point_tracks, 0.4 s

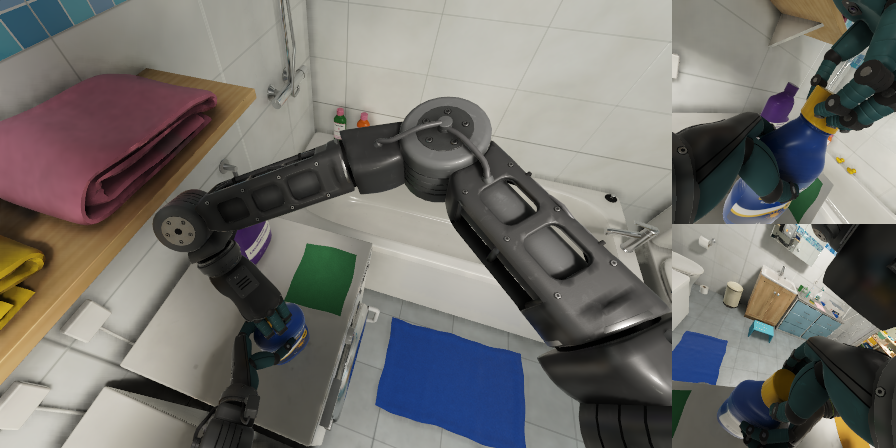R -121 157 547, 0 59 81, 73 55 -40, 42, tips 15 20 124, 21 77 125, 4 76 125, -12 70 122. L -118 225 629, 62 -23 75, 72 56 -42, 58, tips 14 -15 124, 20 -88 126, 3 -89 126, -13 -88 122. Base. Camera 872, 0 -59 -81
0: (254.4, 280.4, 0.450)
1: (258.3, 297.9, 0.560)
2: (279.9, 320.3, 0.535)
3: (0.015, 0.020, 0.124)
4: (0.021, 0.077, 0.125)
5: (0.004, 0.076, 0.125)
6: (-0.012, 0.070, 0.122)
10: (228.5, 362.7, 0.539)
11: (291.1, 343.2, 0.613)
12: (267.5, 317.0, 0.646)
13: (0.014, -0.015, 0.124)
14: (0.020, -0.088, 0.126)
15: (0.003, -0.089, 0.126)
16: (-0.013, -0.088, 0.122)
base: (0.000, 0.000, 0.000)

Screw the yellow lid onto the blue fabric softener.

0: (255.3, 280.2, 0.451)
1: (272.3, 296.7, 0.562)
2: (267.2, 321.3, 0.534)
3: (0.018, 0.050, 0.115)
4: (0.020, 0.056, 0.120)
5: (0.004, 0.066, 0.122)
10: (230.1, 364.6, 0.535)
11: (289.0, 339.0, 0.615)
12: (268.5, 319.2, 0.640)
13: (0.018, -0.045, 0.116)
14: (0.021, -0.073, 0.125)
15: (0.004, -0.077, 0.124)
16: (-0.012, -0.083, 0.121)
